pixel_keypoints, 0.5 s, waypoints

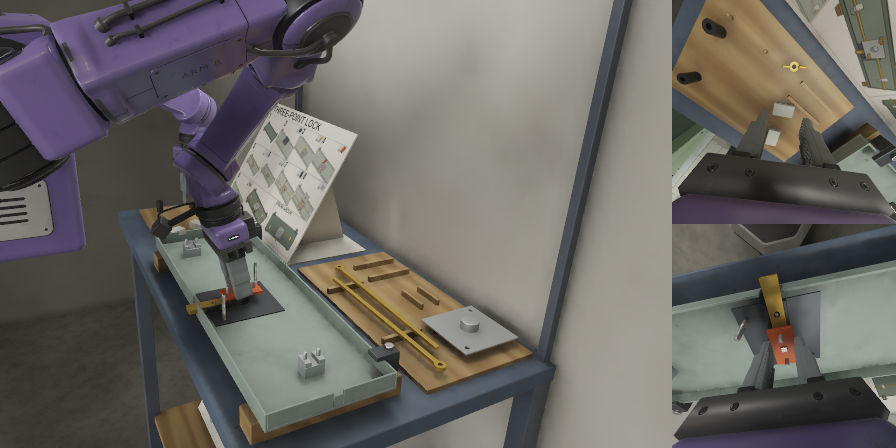R -158 98 870, 14 88 45, -49 -34 81, 30. L -316 -56 1226, -5 93 36, 88 22 -43, 45. Base. Camera 483, 5 -93 -36

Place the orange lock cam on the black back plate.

R385497503405599517400590489 L360386500
